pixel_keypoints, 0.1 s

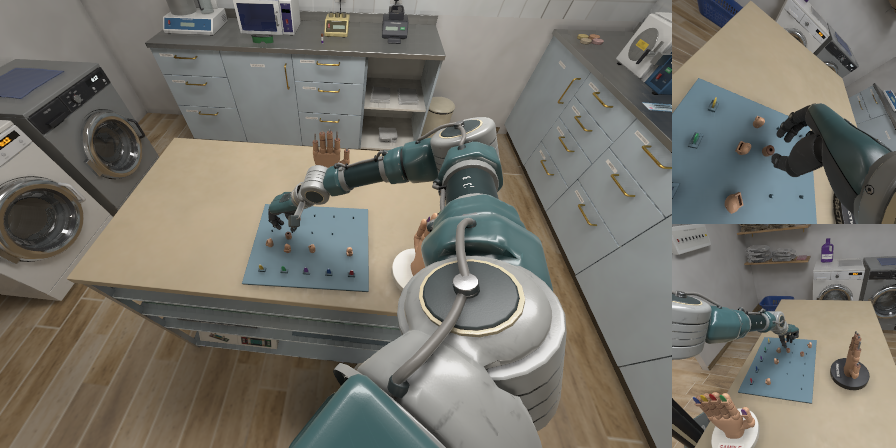R -149 6 805, -1 59 80, -94 -28 19, 26, tips 15 26 125, 23 67 125, 6 67 125, -10 40 66, -21 39 60. Base. Camera 718, 0 -60 -80

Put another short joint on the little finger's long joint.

R445465510456507510445502507t500500500i500500500m500500500r500500499l500500500 B500500500
